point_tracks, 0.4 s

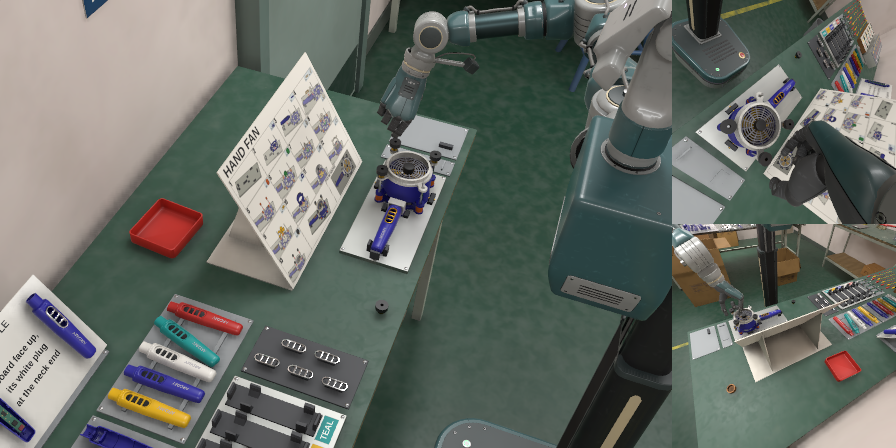R 136 -218 1687, -17 34 92, -32 87 -38, 21, tips 15 22 124, 15 72 125, 7 44 74, -10 41 66, -21 39 60. Base. Camera 1963, 5 -69 -72
0: (412.2, 95.1, 1.576)
1: (400.4, 114.8, 1.695)
2: (394.8, 130.3, 1.679)
3: (0.015, 0.022, 0.124)
4: (0.015, 0.072, 0.125)
5: (0.007, 0.044, 0.074)
6: (-0.010, 0.041, 0.066)
7: (-0.021, 0.039, 0.060)
base: (0.000, 0.000, 0.000)

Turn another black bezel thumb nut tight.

0: (409.6, 87.3, 1.582)
1: (398.0, 114.0, 1.697)
2: (397.4, 129.5, 1.677)
3: (0.015, 0.021, 0.124)
6: (-0.010, 0.040, 0.066)
